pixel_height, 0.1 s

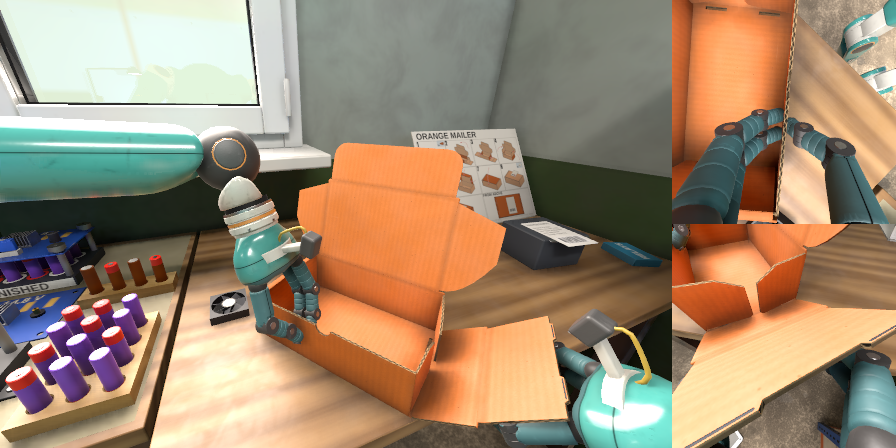R 193 292 204, -38 63 68, 84 -8 54, 59, tips 0 -39 145, 12 38 146, -12 37 147. L -50 269 263, 32 93 -17, -49 1 -87, 0, tips 0 7 145, 12 -6 146, -12 -7 145. Base. Head 9 24. Camera 319, 0 40 92, 100 0 0

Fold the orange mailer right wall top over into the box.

R499380027500500500501t500501500i500500501m500500500 L297334039499500501500t500477487i500516492m500516492 B500500500
